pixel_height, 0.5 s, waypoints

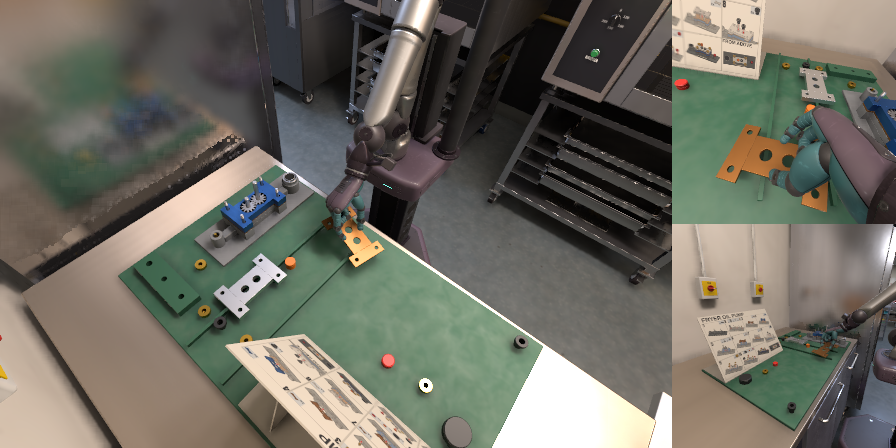R 57 735 540, 24 90 -37, -83 -1 -56, 25, tips 13 19 124, 16 73 126, 6 45 63, -10 42 56, -22 42 51. Base. Camera 817, 2 79 61, 100 -2 0

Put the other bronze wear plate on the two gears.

R321220116494565497485t506541484i505459482m500499501r500499501l501499500 B500500500
